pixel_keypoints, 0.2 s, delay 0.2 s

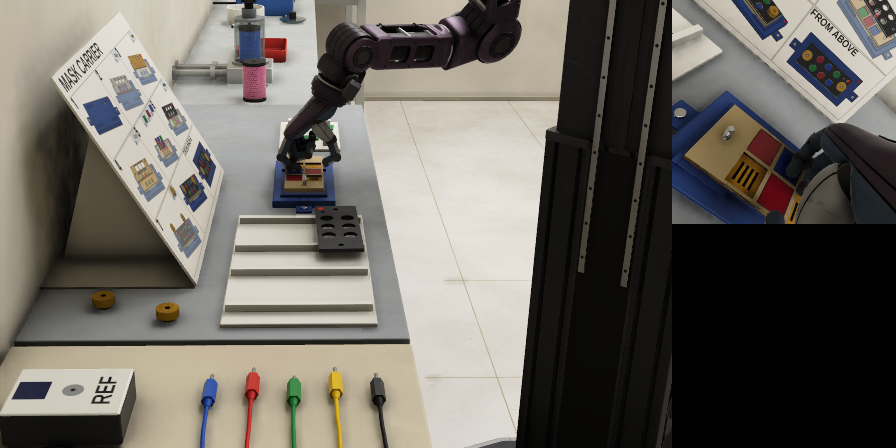R -36 -86 1492, 20 91 36, -98 18 11, 20, tips 13 17 90, 14 62 91, 5 37 62, -8 33 54, -18 32 49. Base. Camera 522, 1 -92 -38

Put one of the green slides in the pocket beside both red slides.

R461285501t500500500i500500500m500500500r500500500l500500501 B500500500
